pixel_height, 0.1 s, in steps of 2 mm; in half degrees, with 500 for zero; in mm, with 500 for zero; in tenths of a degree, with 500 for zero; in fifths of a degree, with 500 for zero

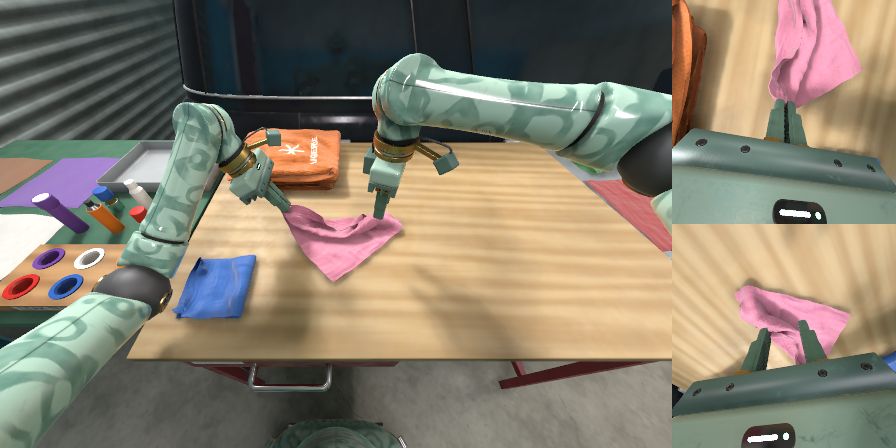R 95 321 333, 0 100 1, -37 1 -93, 39. L -120 361 376, 50 87 1, 0 1 -100, 3. Base. Head 0 49. Camera 1251, 0 75 66, 100 0 0

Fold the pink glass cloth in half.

R377209468499516500500 L283204445500500500502 B500500500 E500499
